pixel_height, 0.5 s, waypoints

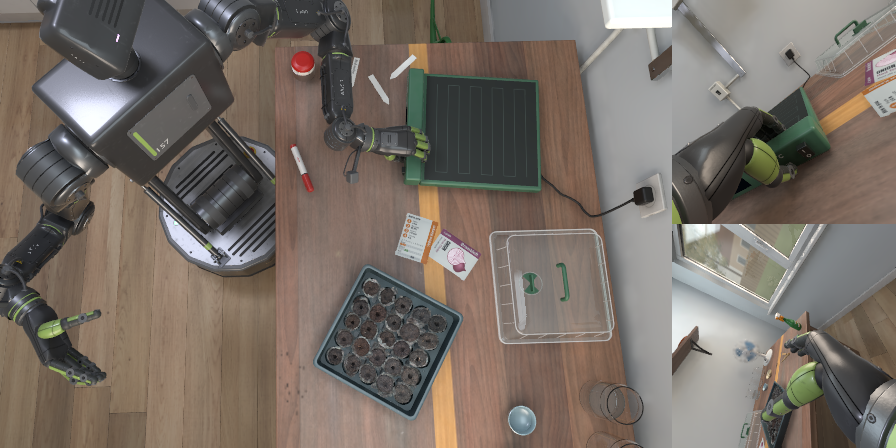R -436 921 -25, 100 -7 -3, -2 20 -98, 96, tips 15 -12 123, 21 106 124, 4 106 125, -13 107 122, -28 104 102. L 203 1197 435, 50 86 0, -86 50 2, 41, tips 12 -16 124, 21 -71 126, 3 -72 126, -13 -75 122, -28 -78 109. Camera 1228, 0 98 22, 100 0 0

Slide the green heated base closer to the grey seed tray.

R092346307500500500500 L402167029499499500485t507460488i500525492m501514495r501507498l501505500
